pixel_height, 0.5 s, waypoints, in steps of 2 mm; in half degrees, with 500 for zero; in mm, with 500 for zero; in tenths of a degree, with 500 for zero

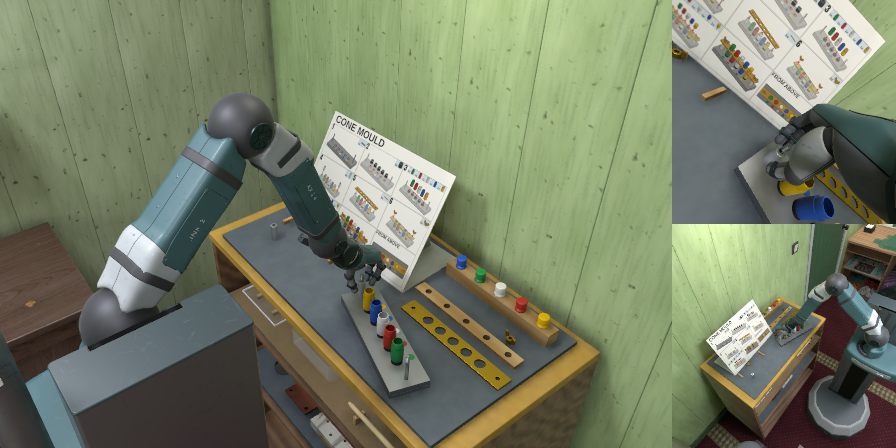R 44 985 1084, -3 100 6, 76 -2 65, 29, tips 15 25 124, 24 69 126, 6 68 125. Base. Camera 1918, -1 60 80, 100 1 0

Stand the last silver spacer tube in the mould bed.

R343254489499486499499t500500500i500501500m500500500 B500500500
